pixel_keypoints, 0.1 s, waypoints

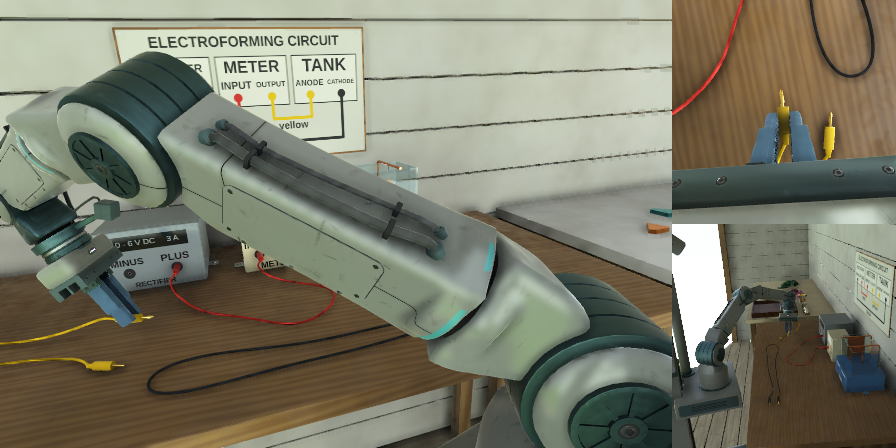R -319 137 576, 49 81 30, 10 29 -95, 11. Base. Camera 347, -5 -95 -31

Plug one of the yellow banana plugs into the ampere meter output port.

R258515503315598513313607533 B500500500
